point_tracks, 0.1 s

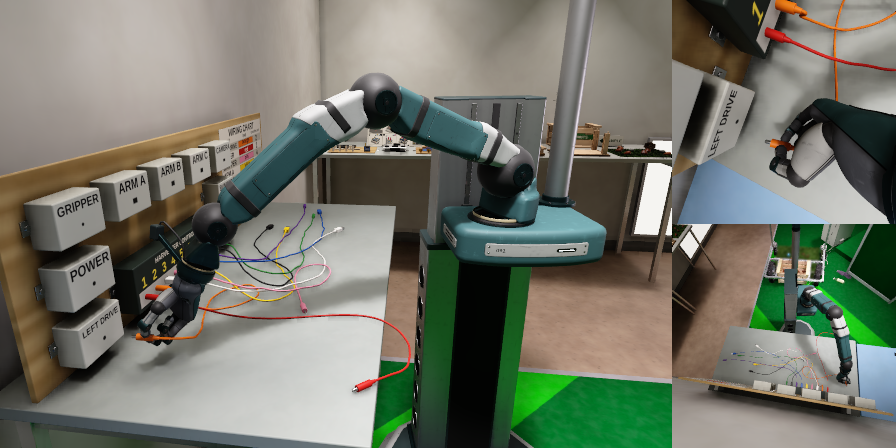R -329 204 786, -57 69 -45, 7 59 81, 1, tips 18 34 106, 18 57 108, 7 44 66. Base. Camera 491, -1 -95 -31
0: (193.0, 288.9, 0.840)
1: (141.1, 339.2, 0.778)
2: (146.0, 343.8, 0.795)
3: (0.018, 0.034, 0.106)
4: (0.018, 0.057, 0.108)
5: (0.007, 0.044, 0.066)
base: (0.000, 0.000, 0.000)

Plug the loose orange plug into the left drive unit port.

0: (186.5, 291.4, 0.839)
1: (132.3, 340.8, 0.782)
2: (138.2, 345.5, 0.798)
3: (0.018, 0.036, 0.105)
4: (0.019, 0.053, 0.107)
